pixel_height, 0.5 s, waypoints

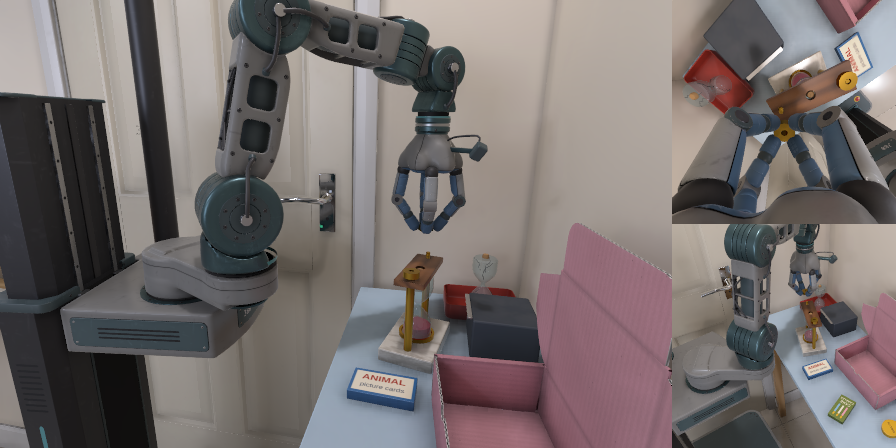R 166 181 698, -1 100 0, -99 -1 15, 21, tips 0 -20 157, 21 0 157, 0 20 158, -19 0 157. Base. Camera 406, 0 26 97, 100 0 0

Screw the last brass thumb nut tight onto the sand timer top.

R429232204500455499485t500511495i486500493m500483491r514500493 B500500500
